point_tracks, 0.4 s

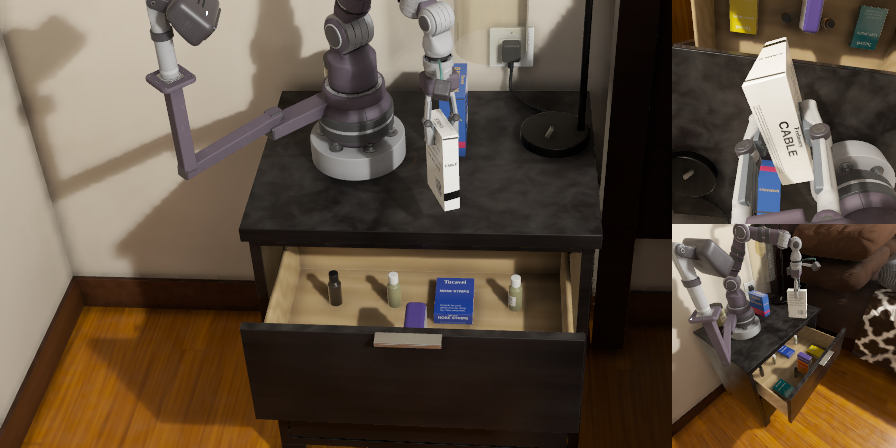R 162 -141 1717, 9 81 58, -96 22 -15, 25. Camera 1397, -8 -79 -61
0: (437.3, 60.6, 1.648)
1: (454.5, 127.7, 1.720)
2: (426.4, 133.7, 1.713)

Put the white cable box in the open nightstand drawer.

0: (375.8, 113.4, 1.644)
1: (394.0, 181.0, 1.712)
2: (366.6, 181.6, 1.716)
